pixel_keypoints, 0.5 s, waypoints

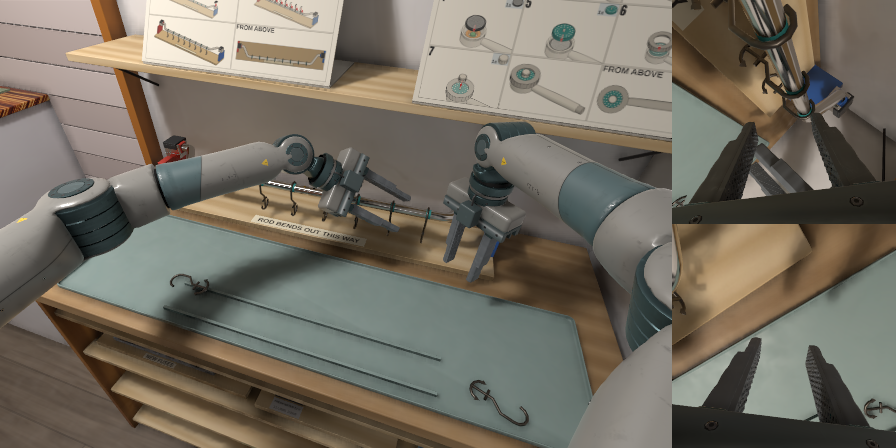R 249 82 712, -4 78 63, 54 54 -64, 50. L 132 -25 766, 83 40 39, 37 -92 15, 60. Base. Camera 599, 3 -78 -63

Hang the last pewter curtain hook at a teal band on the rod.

R642489499 L469456405496512467469546429 B500500500
